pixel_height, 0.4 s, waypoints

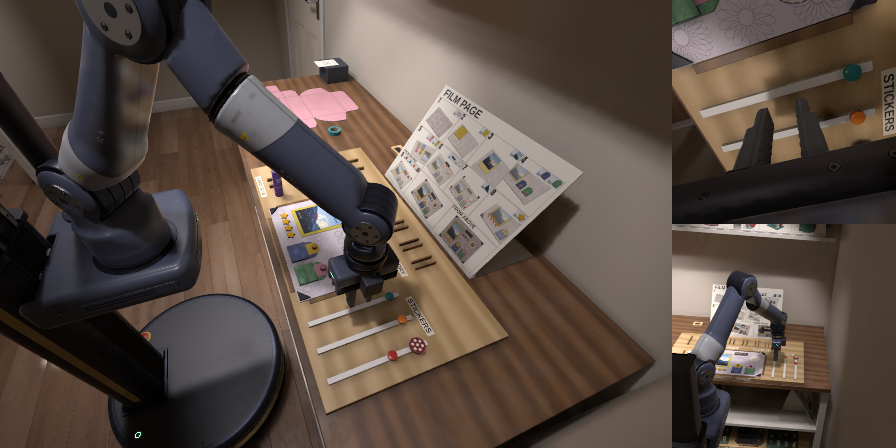R 51 521 310, 0 100 1, 94 0 35, 24. Base. Camera 594, 1 72 70, 100 -1 0

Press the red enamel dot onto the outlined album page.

R398340075499500500500 B500500500
